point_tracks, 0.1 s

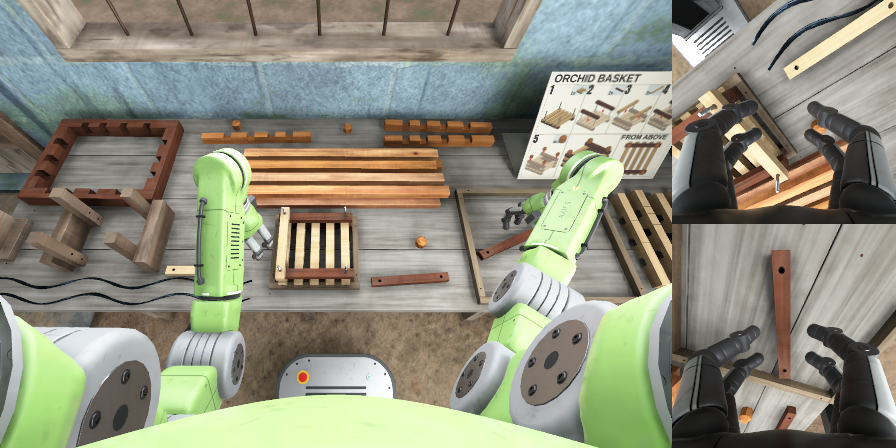R 480 26 816, 0 47 88, 40 81 -43, 52, tips 18 -34 146, 18 34 147, -18 34 147, -18 -34 146. L -212 43 760, -7 51 86, -83 -50 24, 54, tips 19 33 146, 18 -37 146, -18 -35 146, -18 34 146. Base. Head 0 62. Camera 1600, 0 -47 -88
0: (547.7, 209.6, 0.711)
1: (511.3, 222.0, 0.832)
2: (529.2, 244.7, 0.801)
3: (0.018, -0.034, 0.146)
4: (0.018, 0.034, 0.147)
5: (-0.018, 0.034, 0.147)
6: (-0.018, -0.034, 0.146)
10: (237.3, 214.2, 0.657)
11: (235.6, 233.0, 0.769)
12: (259.1, 248.8, 0.751)
13: (0.019, 0.033, 0.146)
14: (0.018, -0.037, 0.146)
15: (-0.018, -0.035, 0.146)
16: (-0.018, 0.034, 0.146)
base: (0.000, 0.000, 0.000)
head: (-0.001, 1.081)

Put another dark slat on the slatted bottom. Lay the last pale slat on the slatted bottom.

0: (547.5, 209.5, 0.711)
1: (511.2, 221.9, 0.832)
2: (529.1, 244.6, 0.801)
5: (-0.018, 0.034, 0.146)
10: (210.5, 223.0, 0.667)
11: (219.4, 238.6, 0.783)
12: (230.5, 261.0, 0.752)
13: (0.019, 0.034, 0.146)
14: (0.018, -0.035, 0.146)
head: (-0.001, 1.080)
